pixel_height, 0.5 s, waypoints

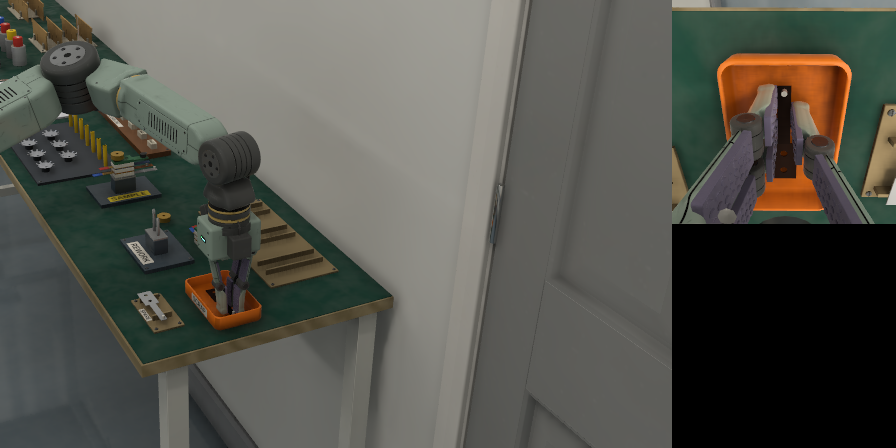R -121 844 1326, 0 100 0, -86 0 -51, 9. Camera 867, 3 47 88, 100 -6 0

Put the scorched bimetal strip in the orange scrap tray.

R228300023500500500523
